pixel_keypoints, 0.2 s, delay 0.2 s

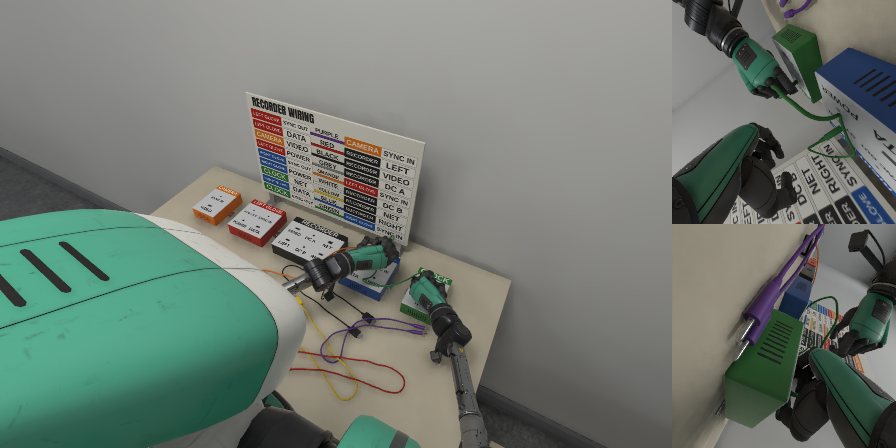R 262 150 1058, 47 -42 77, -87 -38 32, 0, tips 15 37 106, 19 55 109, 7 45 63, -10 43 56, -22 42 51. L 125 44 1045, 36 -60 72, -93 -26 26, 10, tips 17 -29 107, 18 -65 108, 6 -44 74, -10 -40 66, -21 -39 60. Base. Camera 917, -1 -71 -70

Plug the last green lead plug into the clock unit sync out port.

R580618484600584484589577488t502491502i499511499m500499510r500497507l501498506 L525542472532500482545505480i499500500m500500500r500500500l500500500
